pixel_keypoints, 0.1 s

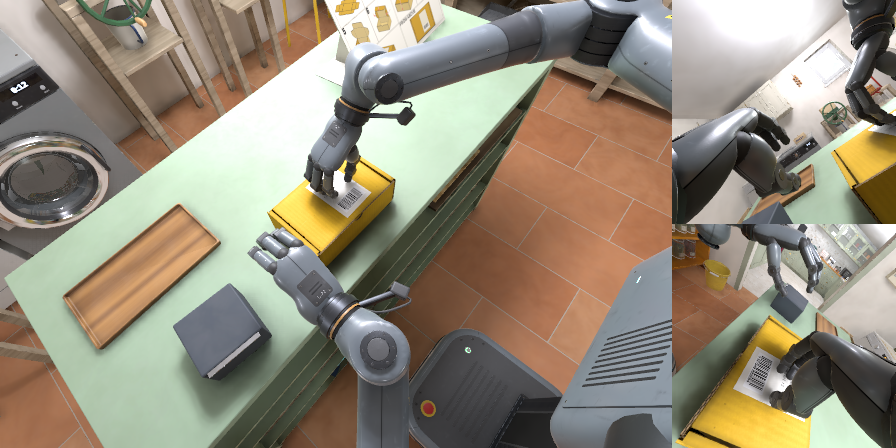R 7 -83 681, 9 48 87, -73 62 -27, 28, tips 17 24 123, 26 69 125, 6 69 124, -15 70 121. L -85 52 551, -50 -12 86, 53 74 41, 46, tips 17 -16 124, 26 -78 125, 6 -78 124, -15 -78 121. Base. Camera 646, -8 -48 -87

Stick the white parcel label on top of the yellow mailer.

R498382514513430513494453511t500500500i500500500m500500501r500500500 L481572501460568503434523499t500501499i500499500m500500500r500500500 B500500500
